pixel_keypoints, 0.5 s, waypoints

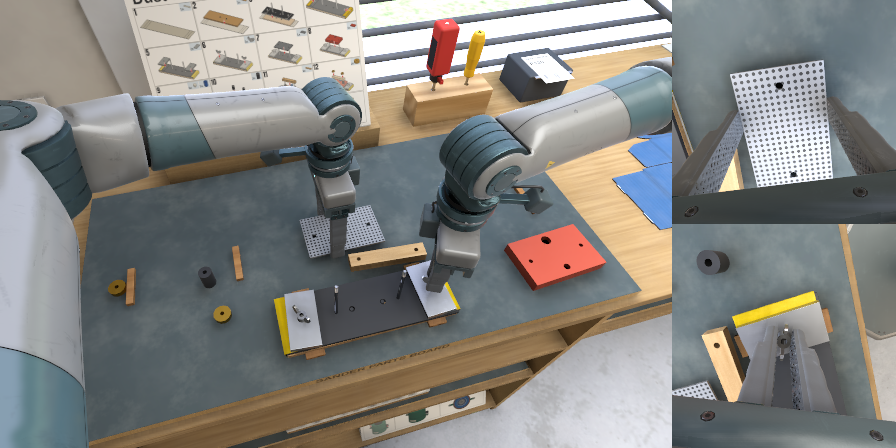R 157 86 639, 0 61 80, -19 78 -59, 14. L -10 10 740, 0 61 79, -26 -77 59, 87. Base. Camera 632, 0 -61 -79

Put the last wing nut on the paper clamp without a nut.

R614519513597573508596595515 L492440499486477495500538504 B500500500
